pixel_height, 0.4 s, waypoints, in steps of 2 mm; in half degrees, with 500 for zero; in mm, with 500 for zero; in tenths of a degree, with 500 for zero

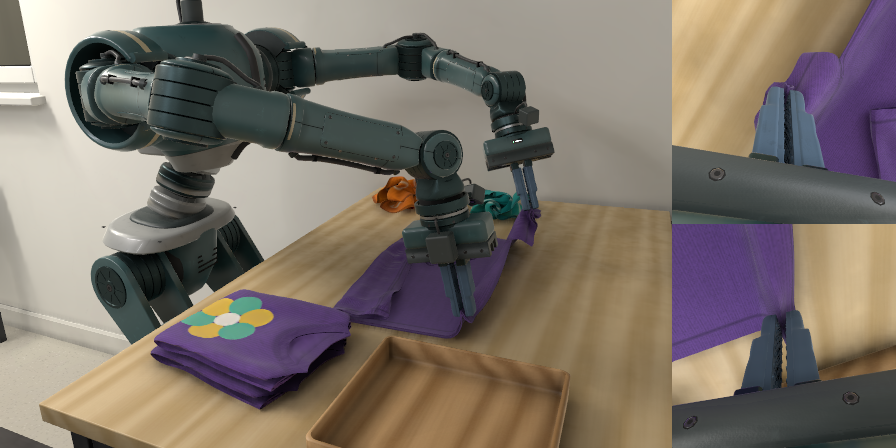R 158 355 708, 20 97 -10, 87 -23 -43, 6. L 325 293 969, 15 90 -42, -97 22 12, 3. Base. Camera 1203, -1 31 95, 100 4 0

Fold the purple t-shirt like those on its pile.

R454299427496500493501 L504192462504528491497 B500500500
